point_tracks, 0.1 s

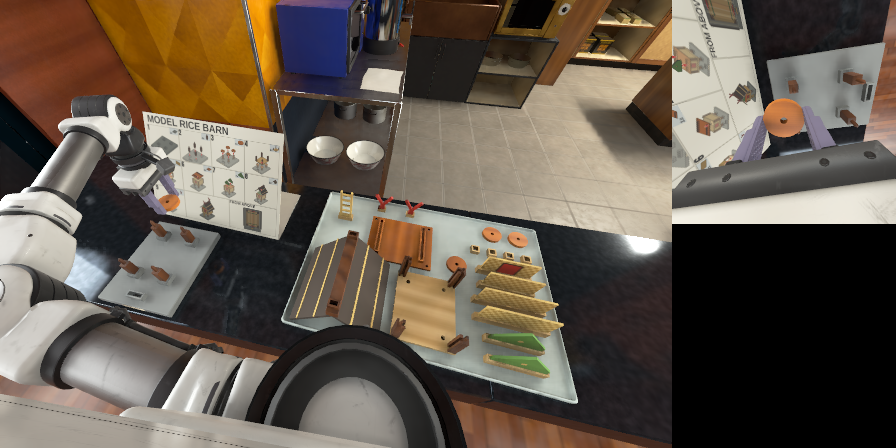R -418 -57 647, 0 62 79, -14 78 -61, 49. Base. Head 8 52. Camera 648, 0 -61 -79
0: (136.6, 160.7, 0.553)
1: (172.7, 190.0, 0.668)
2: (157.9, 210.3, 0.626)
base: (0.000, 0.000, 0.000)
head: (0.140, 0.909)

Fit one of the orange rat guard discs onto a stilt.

0: (118.6, 168.0, 0.565)
1: (156.9, 196.0, 0.679)
2: (141.3, 214.7, 0.640)
